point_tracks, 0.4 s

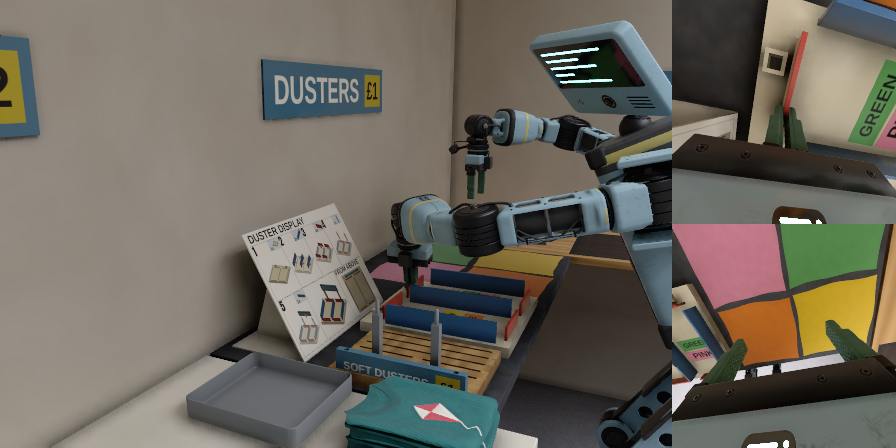R 444 -100 1832, 1 98 21, 47 -19 86, 110. L 204 168 1566, 9 93 36, 88 10 -46, 5. Base. Camera 551, -1 -98 -21
0: (476.6, 153.4, 1.808)
1: (469.5, 194.3, 1.776)
2: (480.3, 188.6, 1.888)
10: (408.4, 244.5, 1.522)
11: (414.7, 285.6, 1.561)
12: (406.0, 284.3, 1.572)
base: (0.000, 0.000, 0.000)

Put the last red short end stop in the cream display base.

0: (476.5, 153.4, 1.808)
1: (469.4, 194.3, 1.776)
2: (480.2, 188.6, 1.889)
10: (408.7, 244.3, 1.522)
11: (417.1, 285.8, 1.558)
12: (404.2, 283.8, 1.575)
